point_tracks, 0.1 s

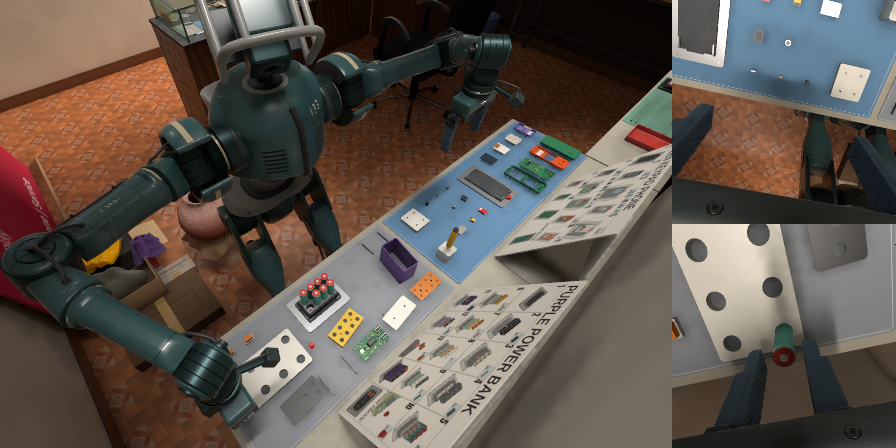R -179 327 637, 0 61 80, 66 60 -46, 30. L 309 -218 851, 0 61 79, -75 52 -40, 110. Base. Camera 778, 0 -61 -79
0: (221.3, 384.0, 0.542)
1: (231.5, 388.0, 0.649)
2: (245.8, 410.6, 0.626)
10: (475.3, 90.9, 0.756)
11: (443.2, 146.5, 0.825)
12: (475.1, 124.4, 0.877)
base: (0.000, 0.000, 0.000)

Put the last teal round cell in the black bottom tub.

0: (221.7, 384.2, 0.543)
1: (231.9, 388.2, 0.650)
2: (246.2, 410.7, 0.627)
10: (475.3, 90.9, 0.756)
11: (443.2, 146.6, 0.825)
12: (475.0, 124.4, 0.877)
